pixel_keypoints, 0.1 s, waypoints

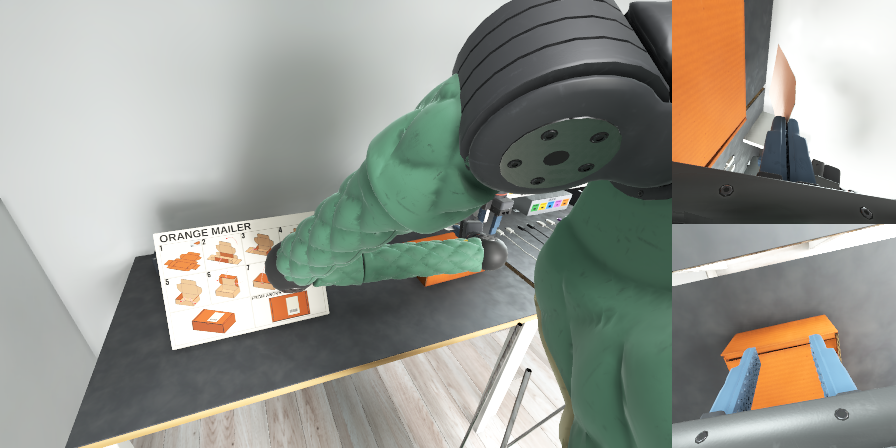R 513 8 1079, 0 85 52, 33 49 -80, 48. L 385 17 1008, -3 -28 96, 0 -96 -28, 0. Base. Camera 700, 1 -86 -51

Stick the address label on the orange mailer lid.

R658455499 L641536514624510511623523514 B500500500
